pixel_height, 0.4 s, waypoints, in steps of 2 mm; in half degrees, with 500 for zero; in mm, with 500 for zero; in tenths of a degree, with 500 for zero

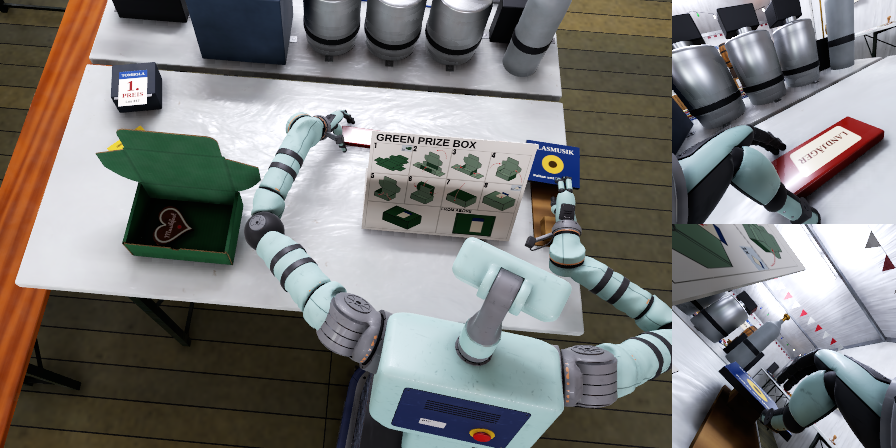R 583 1264 653, 14 64 75, 11 -77 63, 36, tips 13 15 105, 17 64 105, 4 64 105. L 57 1328 857, 47 88 -5, -22 6 -97, 78, tips 13 7 104, 18 -82 106, 4 -86 105. Base. Camera 2111, 2 91 40, 100 -2 0

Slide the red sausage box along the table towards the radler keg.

R556190424500500500499i500500500m500500500 L362137392500494526497t500498501i500500500m500504500 B500500500
